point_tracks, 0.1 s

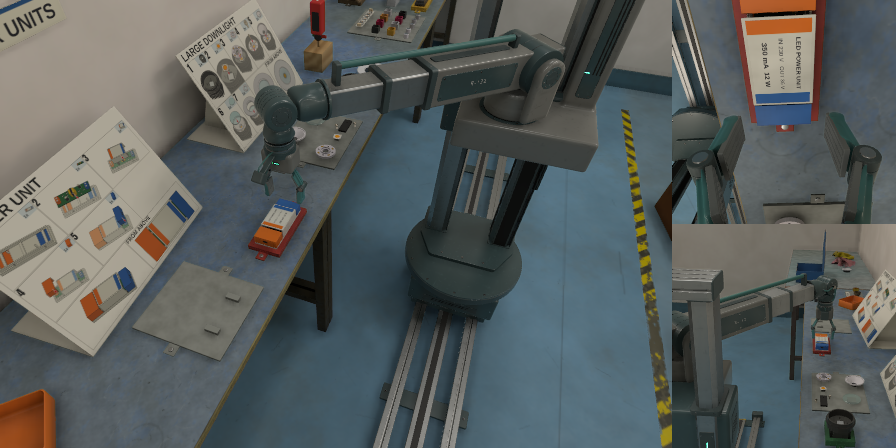R -120 -71 1045, 0 69 72, -94 -26 24, 67. Base. Camera 780, 0 -69 -72
0: (279.5, 151.5, 0.959)
1: (301.1, 197.4, 1.035)
2: (267.3, 188.5, 1.056)
base: (0.000, 0.000, 0.000)

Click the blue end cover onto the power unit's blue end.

0: (274.7, 137.6, 0.918)
1: (297.6, 186.3, 0.994)
2: (262.5, 177.3, 1.015)
